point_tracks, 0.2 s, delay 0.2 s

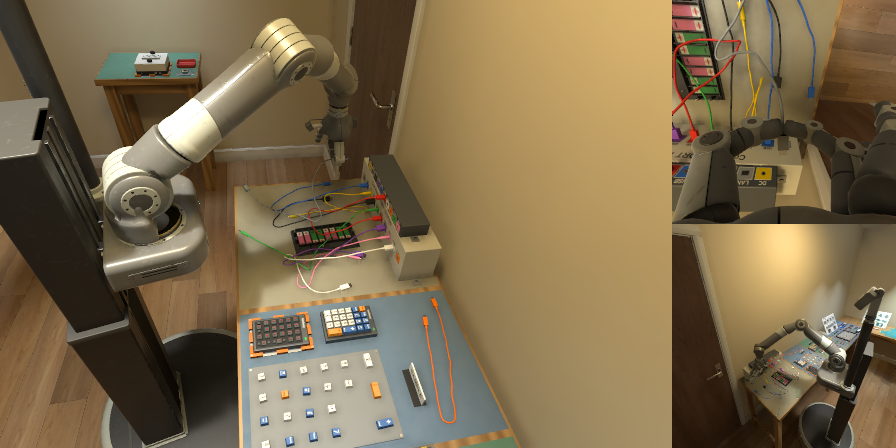R -7 -219 1340, -7 71 70, -24 -70 68, 0, tips 0 -14 157, 30 117 162, 0 9 160, -30 119 162. Base. Camera 1716, 7 -73 -68
0: (335.6, 127.5, 1.255)
1: (333.6, 160.3, 1.333)
2: (332.2, 156.8, 1.347)
3: (0.000, -0.014, 0.157)
4: (0.030, 0.117, 0.162)
5: (0.000, 0.009, 0.160)
6: (-0.030, 0.119, 0.162)
base: (0.000, 0.000, 0.000)

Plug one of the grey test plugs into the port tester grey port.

0: (342.0, 142.3, 1.311)
1: (339.9, 172.9, 1.389)
2: (338.6, 169.4, 1.402)
3: (0.000, -0.010, 0.156)
5: (0.000, 0.005, 0.158)
6: (-0.030, 0.120, 0.161)
